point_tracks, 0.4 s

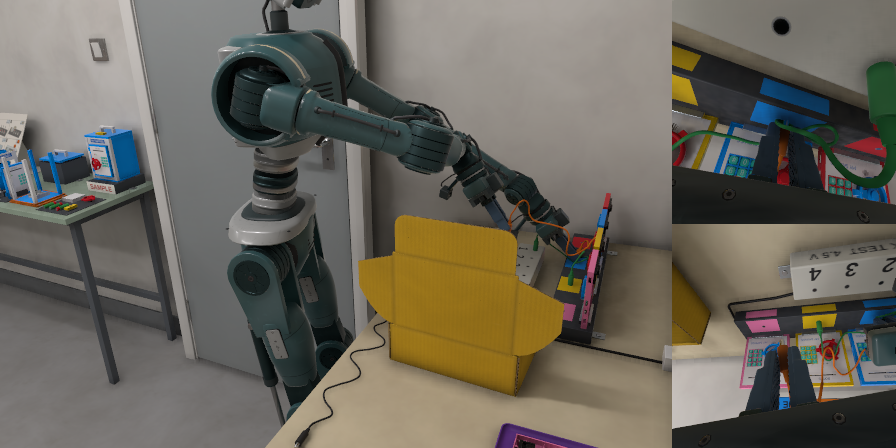R 379 3 1249, 53 85 -5, 44 -23 87, 10. L 590 73 1380, 66 75 8, 31 -38 87, 11. Base. Camera 676, -6 -92 -38
0: (474.8, 179.4, 1.255)
1: (502.6, 225.9, 1.236)
2: (504.9, 222.8, 1.262)
10: (541.9, 216.5, 1.370)
11: (572.0, 249.9, 1.394)
12: (572.7, 255.2, 1.367)
base: (0.000, 0.000, 0.000)

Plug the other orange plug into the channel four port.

0: (475.3, 179.8, 1.255)
1: (503.4, 225.9, 1.241)
2: (504.9, 223.8, 1.258)
10: (540.6, 220.8, 1.375)
11: (570.0, 255.4, 1.395)
12: (570.4, 258.9, 1.377)
